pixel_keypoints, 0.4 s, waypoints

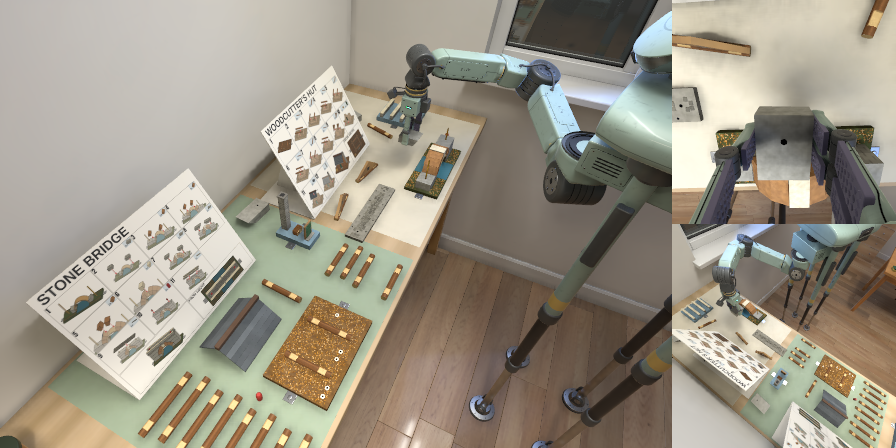R 233 -285 1335, 0 69 72, 49 -63 60, 47. Base. Camera 887, 0 -69 -72

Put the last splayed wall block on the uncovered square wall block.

R583314473577373474576358475 B500500500
